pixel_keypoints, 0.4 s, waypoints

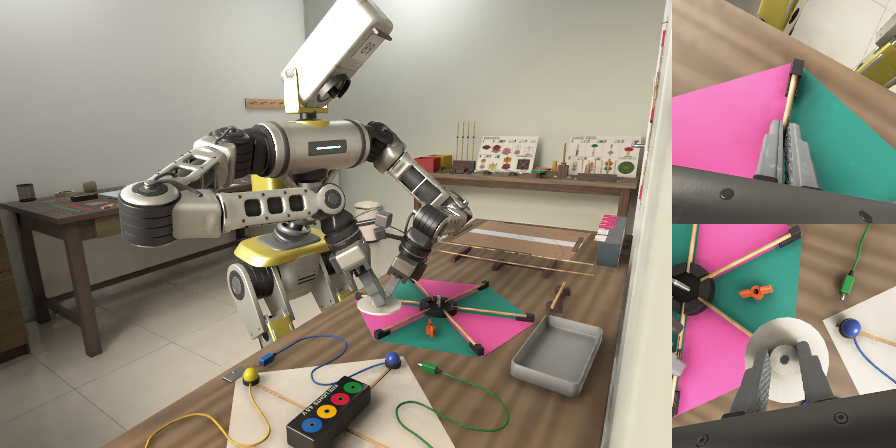R 82 137 793, 49 85 17, -7 24 -97, 27. L 118 167 975, -41 83 38, 36 -24 90, 4. Base. Camera 419, -3 -97 -24

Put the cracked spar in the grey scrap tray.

R511526500541599495542612505 L579543495556602492554607498 B500500500
